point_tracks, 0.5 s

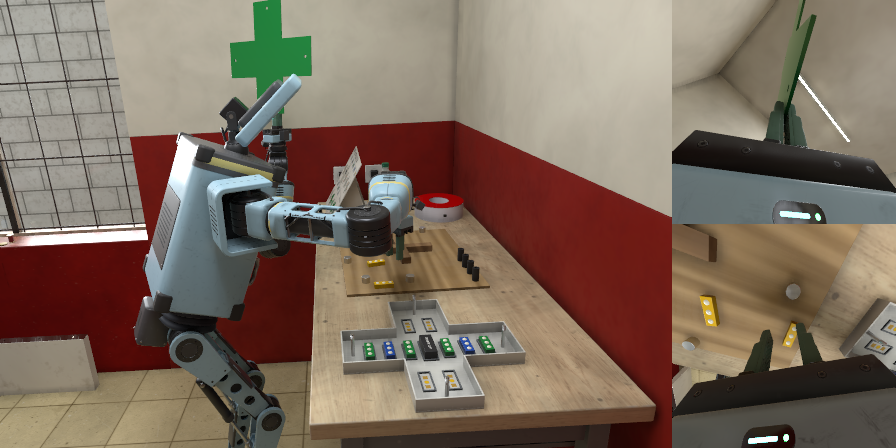R 169 85 1407, 5 95 31, 58 23 -79, 34. L -220 -427 1800, 0 -97 -26, -57 21 -79, 4. Base. Camera 635, -5 -95 -32
0: (392.8, 212.9, 1.369)
1: (387.3, 250.0, 1.428)
2: (399.8, 255.1, 1.386)
10: (276.7, 140.6, 1.831)
11: (273.6, 107.9, 1.791)
12: (277.9, 107.8, 1.810)
base: (0.000, 0.000, 0.000)

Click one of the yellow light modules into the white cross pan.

0: (376.5, 205.4, 1.474)
1: (374.1, 239.6, 1.536)
2: (380.8, 245.2, 1.488)
10: (276.6, 140.3, 1.831)
11: (273.9, 107.6, 1.792)
12: (277.5, 107.5, 1.808)
